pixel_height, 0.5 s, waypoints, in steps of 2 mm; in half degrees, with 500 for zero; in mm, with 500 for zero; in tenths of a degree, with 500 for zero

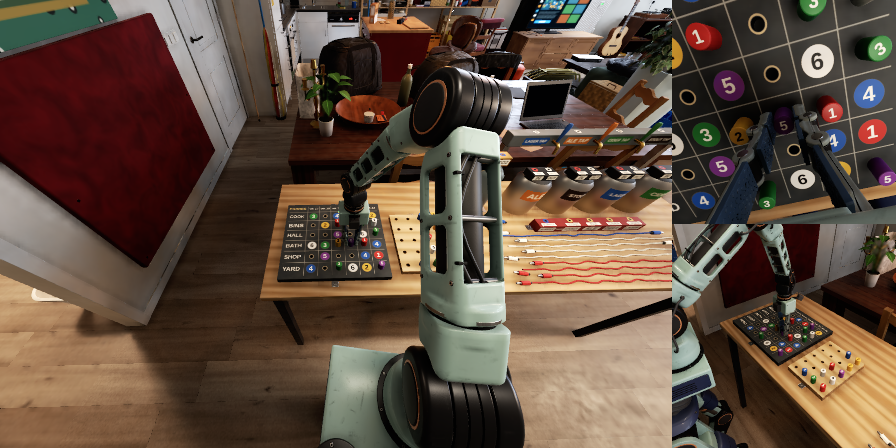R 57 685 495, 1 100 0, 100 -1 3, 23. Base. Camera 1536, 0 77 64, 100 0 0

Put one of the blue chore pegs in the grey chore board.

R351237431500500500513
